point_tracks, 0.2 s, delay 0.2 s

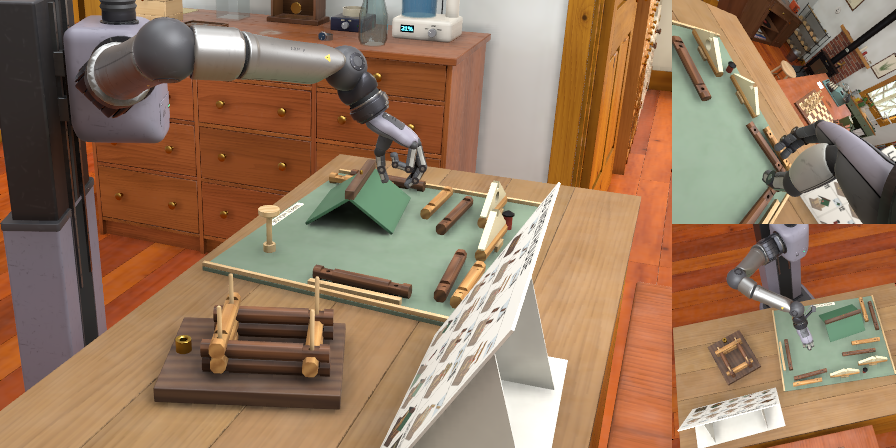R 101 -76 1426, -6 92 39, 98 13 -14, 27, tips 12 20 104, 20 60 106, 5 59 105, -8 34 55. Base. Camera 643, 2 -92 -38
0: (402.8, 106.1, 1.379)
1: (382.1, 175.1, 1.429)
2: (410.1, 178.5, 1.422)
3: (0.012, 0.020, 0.104)
4: (0.020, 0.060, 0.106)
5: (0.005, 0.059, 0.105)
6: (-0.008, 0.034, 0.055)
base: (0.000, 0.000, 0.000)

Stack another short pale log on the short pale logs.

0: (401.3, 104.9, 1.379)
1: (380.6, 174.0, 1.429)
2: (408.8, 177.3, 1.422)
4: (0.020, 0.059, 0.106)
base: (0.015, -0.003, 0.052)
